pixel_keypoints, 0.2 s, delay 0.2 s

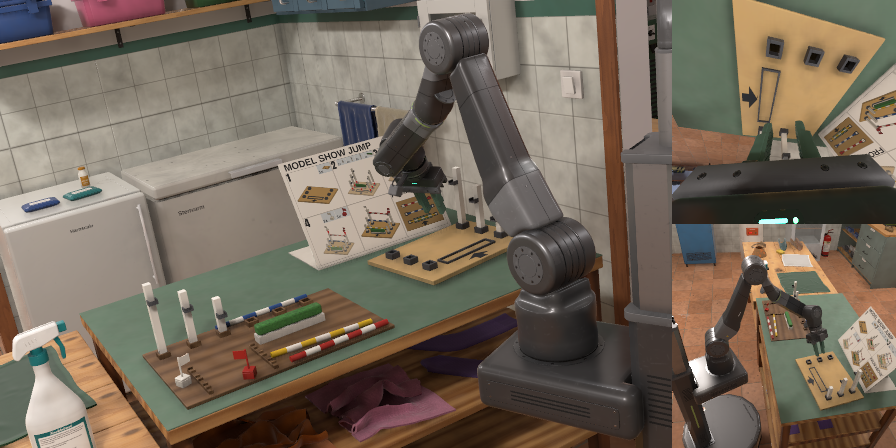R 238 -39 2028, 41 68 61, -79 -6 60, 31. Base. Camera 763, -16 -94 -30

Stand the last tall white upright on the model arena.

R545432472570485478551486475 B500500500
